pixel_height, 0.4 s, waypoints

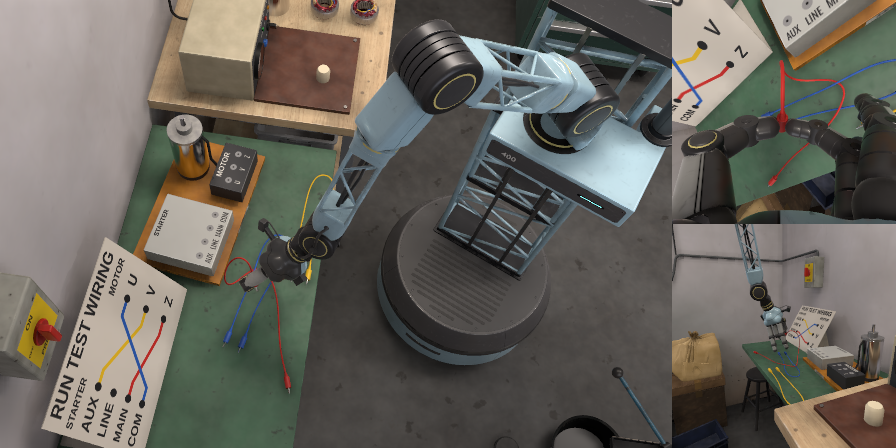R -91 1534 601, -53 85 -5, 63 43 64, 6, tips 0 -17 159, 30 94 177, 0 12 160, -30 105 172. Base. Camera 1690, 6 90 44, 100 -6 0

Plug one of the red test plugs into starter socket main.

R235246155551499524494t500514492i500499500m500479487r500503498 B500500499
